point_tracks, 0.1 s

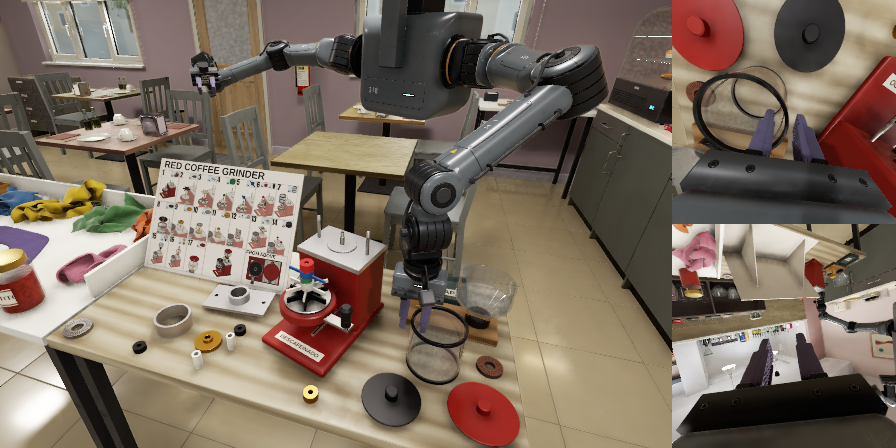R -455 -475 1255, 30 72 -62, 95 -15 29, 34. L 155 195 711, -1 88 47, -96 -15 25, 28. Base. Camera 1344, 1 -88 -47
0: (203.5, 72.7, 1.330)
1: (197.9, 88.5, 1.247)
2: (214.0, 87.9, 1.262)
10: (419.8, 271.5, 0.655)
11: (400.3, 318.1, 0.717)
12: (424.8, 323.3, 0.705)
base: (0.000, 0.000, 0.000)

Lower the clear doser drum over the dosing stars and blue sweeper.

0: (203.6, 72.8, 1.330)
1: (198.0, 88.6, 1.247)
2: (214.1, 87.9, 1.263)
10: (419.8, 271.3, 0.655)
11: (401.5, 318.2, 0.717)
12: (423.5, 322.9, 0.706)
